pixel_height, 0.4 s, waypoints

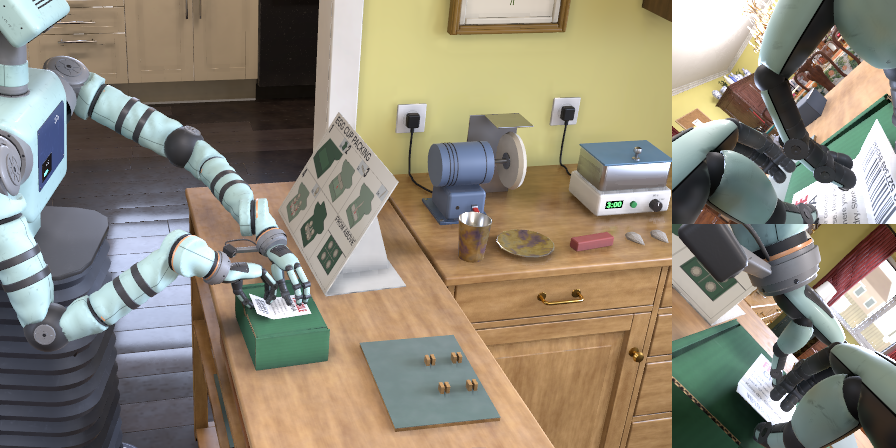R -103 1011 1616, 31 94 11, 90 -33 30, 22, tips 13 21 105, 18 55 105, 3 56 106. L -32 1008 1620, 30 87 -39, -52 49 70, 32, tips 14 -16 105, 18 -61 105, 3 -60 106. Base. Camera 1106, 2 46 89, 100 -5 0

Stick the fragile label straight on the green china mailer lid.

R250300096498500508498t500502500i500500500 L294301092500500500511t498511500i500500500 B500500500
